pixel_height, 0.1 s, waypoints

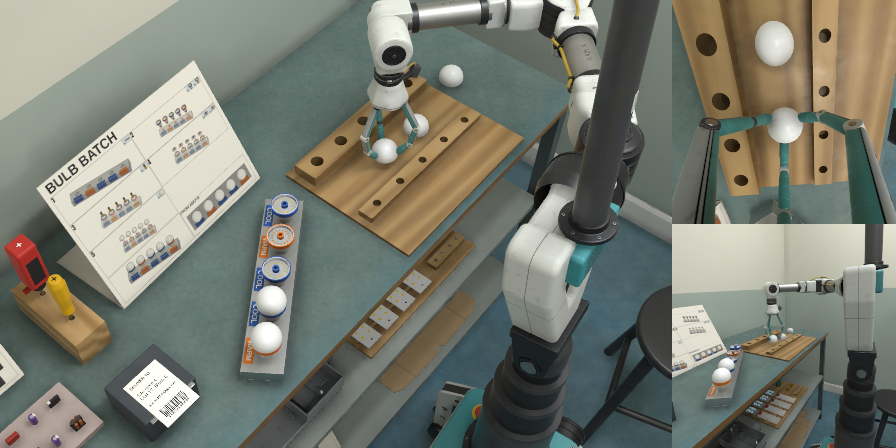R 104 1432 1328, 0 100 0, 25 0 -97, 45, tips 0 -27 198, 26 15 199, -26 16 199. Base. Camera 1488, 0 79 61, 100 0 0

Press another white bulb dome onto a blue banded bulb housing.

R362164076500500500486t500526492i466480486m534480487 B500500500
